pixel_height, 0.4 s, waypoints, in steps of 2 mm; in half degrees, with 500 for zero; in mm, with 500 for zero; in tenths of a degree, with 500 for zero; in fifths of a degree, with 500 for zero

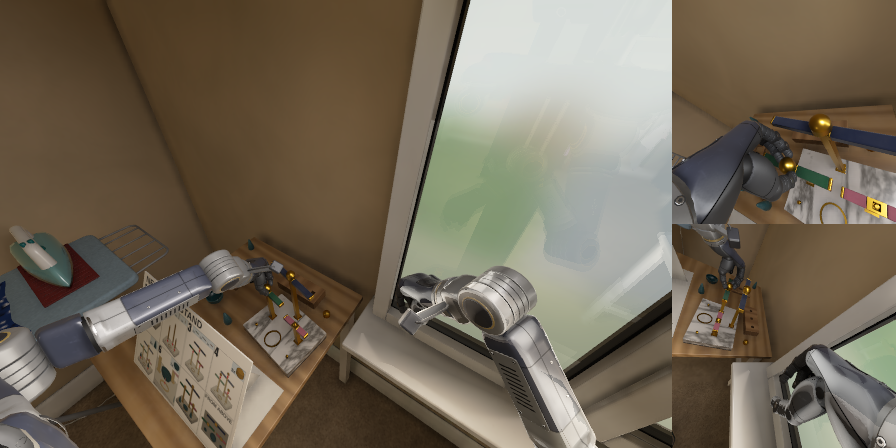R 150 490 294, 0 100 0, -35 0 94, 11, tips 15 29 124, 15 65 125, 6 43 74, -10 40 66, -22 39 60. L -200 612 459, 12 99 0, 6 -1 -100, 18, tips 16 -30 124, 24 -63 125, 6 -63 125, -10 -41 57, -21 -41 51. Base. Head 4 39. Camera 1544, 0 63 77, 100 0 0

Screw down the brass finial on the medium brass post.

R407315526500501500500t500500500i500499500m500500499l501500499 L265285467501512500507t500504500i499496501m500496501r501500500l500501501 B500500500
